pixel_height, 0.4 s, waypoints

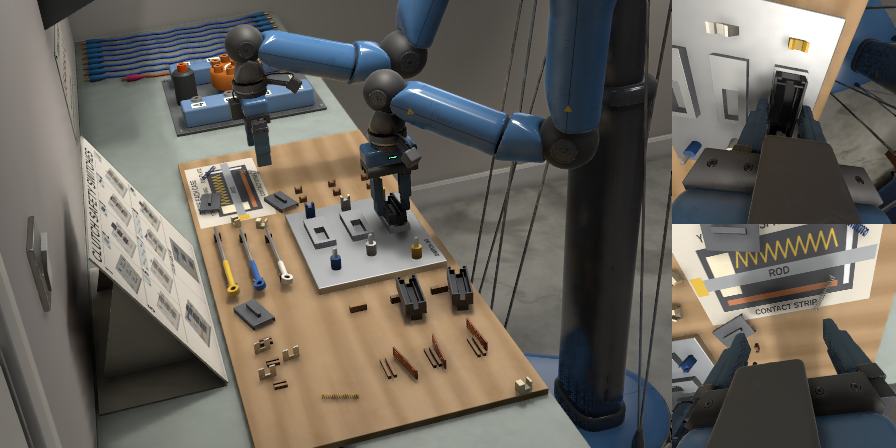R -224 796 1693, 0 100 0, -26 0 97, 94. L 34 828 1482, 0 100 0, 97 0 25, 40. Base. Camera 890, -4 50 86, 100 8 0

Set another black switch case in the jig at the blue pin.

R258148094 L391196081500500500500 B500500500
